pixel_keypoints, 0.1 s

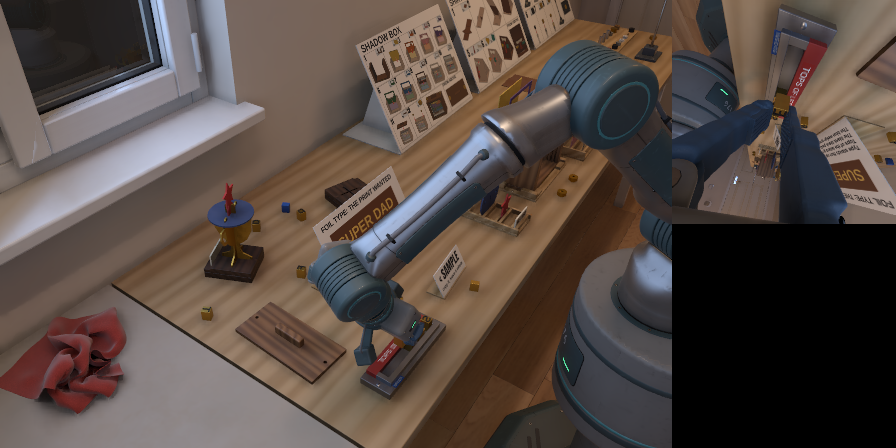R 103 169 953, 35 38 85, -80 -35 49, 15. Base. Camera 785, -1 -80 -60

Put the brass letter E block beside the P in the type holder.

R541631505566662509556654501 B500500500
